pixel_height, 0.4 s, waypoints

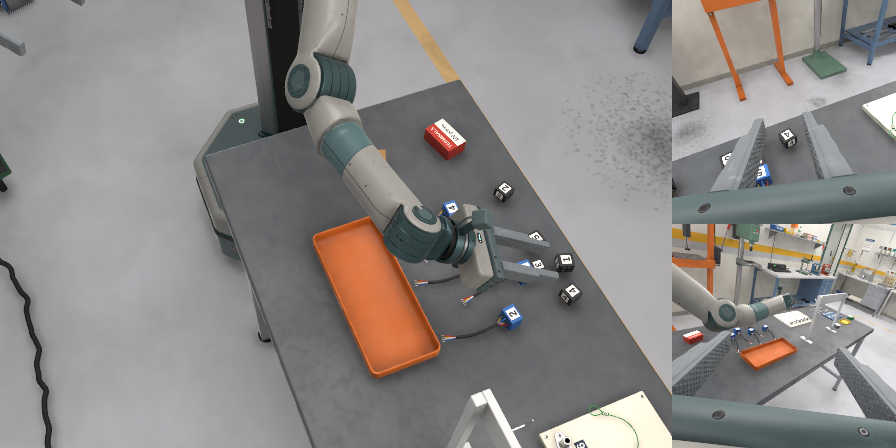R -442 752 857, 87 22 -44, -44 -8 -90, 128. L 340 1023 585, 88 47 8, 9 -1 -100, 46. Camera 1181, 0 84 54, 100 0 0

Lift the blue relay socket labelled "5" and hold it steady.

R047019429 L511253105497472515500
